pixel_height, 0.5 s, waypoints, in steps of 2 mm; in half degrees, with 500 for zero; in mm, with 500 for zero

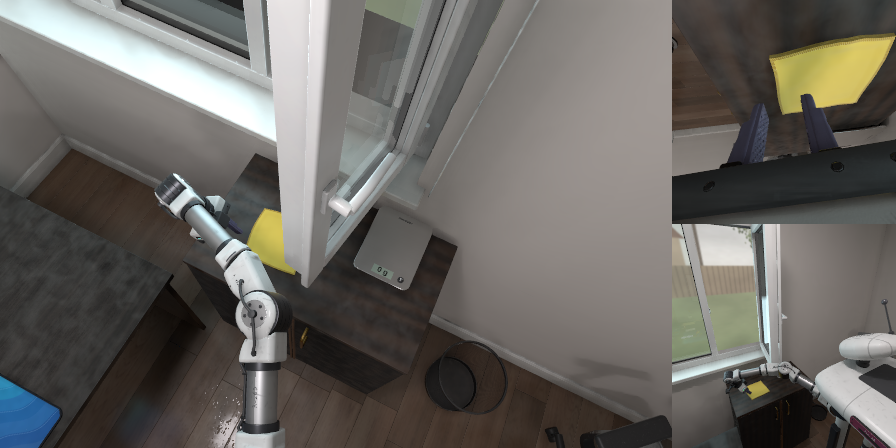R -179 1112 463, 51 85 -13, 26 -1 97, 34. Camera 1987, 7 91 42, 100 -8 0

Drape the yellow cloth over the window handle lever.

R249248399500501500500
